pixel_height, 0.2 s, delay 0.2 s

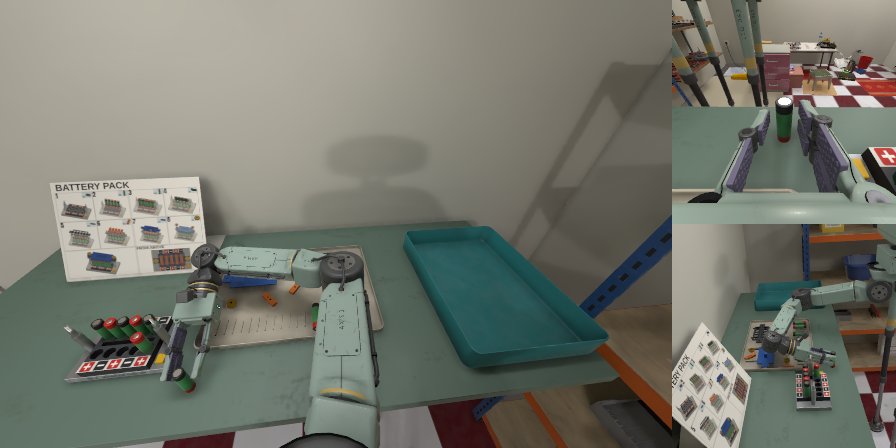R -307 510 207, 10 33 -94, -99 0 -10, 36. Base. Camera 560, 0 58 81, 100 0 0

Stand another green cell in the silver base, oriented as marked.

R182369055535500503500
